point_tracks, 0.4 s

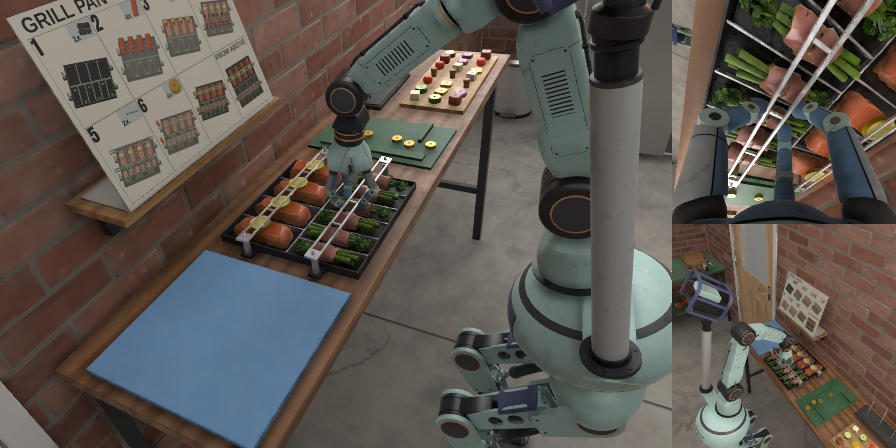R 28 -54 1083, 1 75 66, -89 -28 34, 28, tips 0 -30 147, 15 10 148, -15 10 149. Base. Camera 692, -10 -78 -62
0: (348.2, 151.1, 1.004)
1: (357.9, 201.0, 1.075)
2: (338.0, 195.1, 1.091)
3: (0.000, -0.030, 0.147)
4: (0.015, 0.010, 0.148)
5: (-0.015, 0.010, 0.149)
base: (0.000, 0.000, 0.000)

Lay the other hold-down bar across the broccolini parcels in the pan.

0: (348.3, 152.9, 1.007)
1: (354.9, 201.5, 1.080)
2: (341.3, 197.5, 1.091)
3: (0.000, -0.021, 0.144)
4: (0.015, 0.005, 0.147)
5: (-0.014, 0.004, 0.147)
